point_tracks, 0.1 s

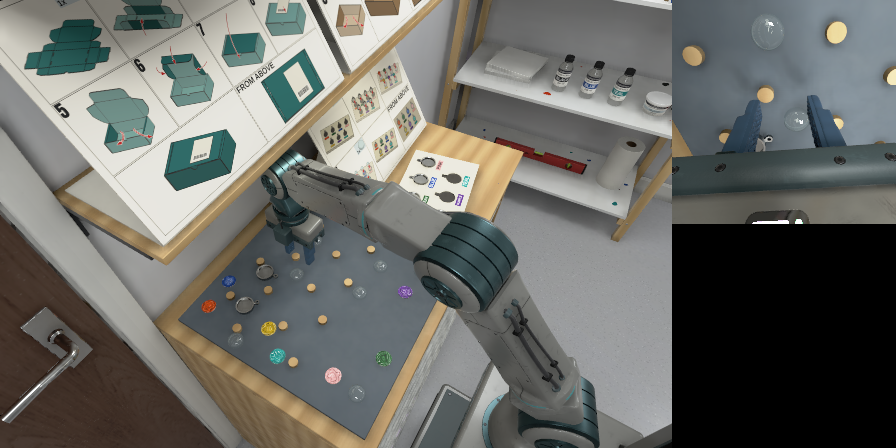R -77 61 895, 4 66 75, 82 41 -40, 44. Base. Camera 763, -4 -65 -76
0: (292.0, 213.8, 0.805)
1: (287.0, 245.2, 0.908)
2: (310.6, 258.3, 0.882)
base: (0.000, 0.000, 0.000)

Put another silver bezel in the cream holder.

0: (269.1, 222.2, 0.798)
1: (265.1, 254.2, 0.899)
2: (290.7, 264.8, 0.879)
